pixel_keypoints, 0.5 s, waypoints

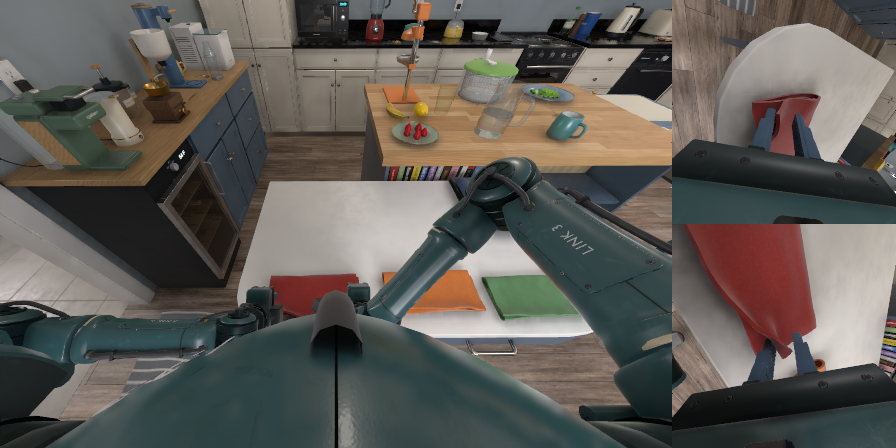R 48 196 583, -1 9 100, 0 -100 9, 25. L -162 203 575, 0 9 100, 0 -100 9, 25. Base. Head 0 49. Camera 1401, 0 -66 -75

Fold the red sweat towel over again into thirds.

R522628501517623500517592501 L420635501437597501436629500 B500500500
